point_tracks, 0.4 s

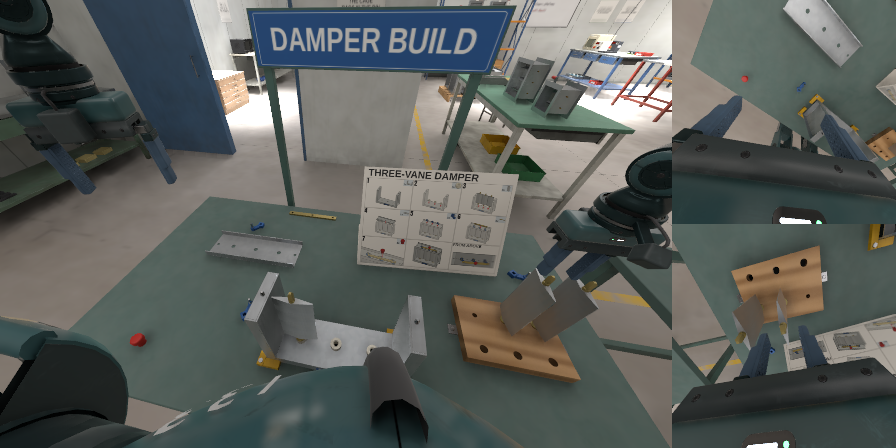R 417 86 417, 0 74 68, -98 -13 14, 40. L -338 -72 365, 0 74 67, 97 -17 18, 110. Base. Head 11 42. Camera 574, 0 -74 -67
0: (612.9, 221.1, 0.336)
1: (577.4, 271.6, 0.413)
2: (541.0, 266.5, 0.421)
10: (68.6, 96.2, 0.284)
11: (171.4, 173.8, 0.377)
12: (80.4, 184.4, 0.353)
base: (0.000, 0.000, 0.000)
head: (0.188, 0.733)

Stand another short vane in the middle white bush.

0: (601.7, 231.6, 0.350)
1: (569.3, 278.6, 0.427)
2: (534.3, 273.4, 0.436)
10: (68.6, 96.1, 0.284)
11: (171.4, 173.8, 0.376)
12: (80.3, 184.4, 0.353)
